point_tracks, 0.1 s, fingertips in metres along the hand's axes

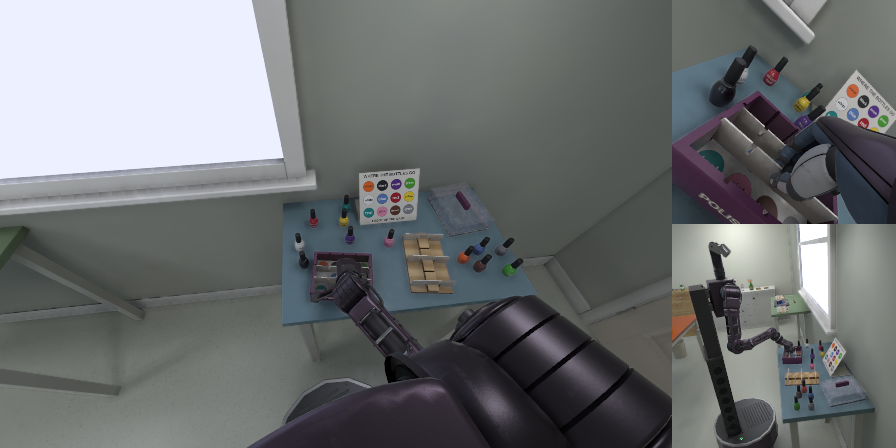R 18 155 727, -2 53 85, 1 -85 53, 0, tips 12 33 104, 19 44 105, 4 44 105, -8 36 47, -18 35 43. Base. Camera 718, 0 -60 -80
0: (343.2, 260.7, 0.625)
1: (341.4, 281.3, 0.722)
2: (341.4, 274.5, 0.732)
3 thumb: (0.012, 0.033, 0.104)
4 index: (0.019, 0.044, 0.105)
5 middle: (0.004, 0.044, 0.105)
6 ring: (-0.008, 0.036, 0.047)
7 little: (-0.018, 0.035, 0.043)
base: (0.000, 0.000, 0.000)

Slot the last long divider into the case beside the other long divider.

0: (343.4, 262.2, 0.632)
1: (341.6, 282.4, 0.728)
2: (341.6, 275.7, 0.739)
3 thumb: (0.013, 0.049, 0.097)
4 index: (0.018, 0.037, 0.102)
5 middle: (0.004, 0.036, 0.100)
6 ring: (-0.008, 0.035, 0.047)
7 little: (-0.018, 0.034, 0.044)
